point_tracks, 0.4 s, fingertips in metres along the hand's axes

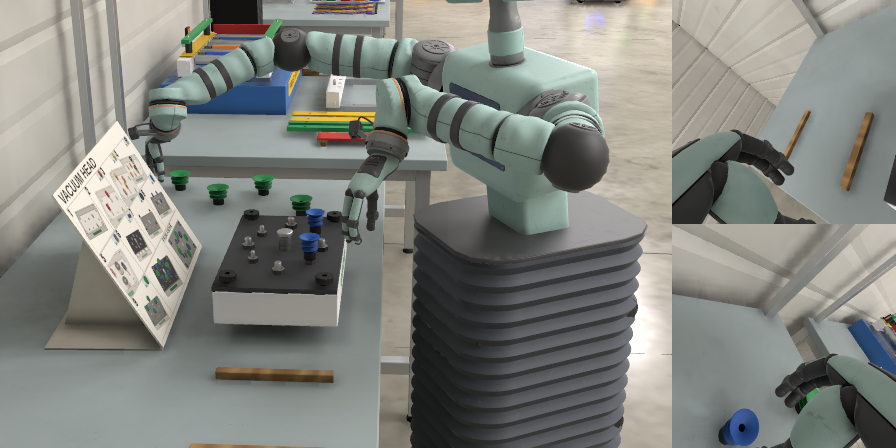R -393 -112 2087, 1 93 37, -40 -34 85, 49, tips 13 8 104, 20 70 105, 5 70 105. L 39 9 1422, 0 93 37, 48 -32 82, 43, tips 13 -11 104, 20 -67 105, 5 -67 105. Base. Camera 750, 0 -93 -37
0: (151.9, 119.1, 2.042)
1: (160.2, 176.5, 2.058)
2: (152.7, 167.4, 2.117)
3 thumb: (0.013, 0.008, 0.104)
4 index: (0.020, 0.070, 0.105)
5 middle: (0.005, 0.070, 0.105)
10: (362.3, 152.4, 1.378)
11: (370.5, 222.3, 1.448)
12: (351.5, 235.9, 1.396)
13 thumb: (0.013, -0.011, 0.104)
14 index: (0.020, -0.067, 0.105)
15 middle: (0.005, -0.067, 0.105)
base: (0.000, 0.000, 0.000)

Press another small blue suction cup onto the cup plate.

0: (151.7, 118.9, 2.044)
1: (159.8, 176.4, 2.059)
2: (152.0, 167.2, 2.118)
10: (362.0, 152.3, 1.378)
11: (370.3, 222.2, 1.448)
12: (351.1, 235.8, 1.396)
13 thumb: (0.012, -0.012, 0.104)
15 middle: (0.005, -0.068, 0.105)
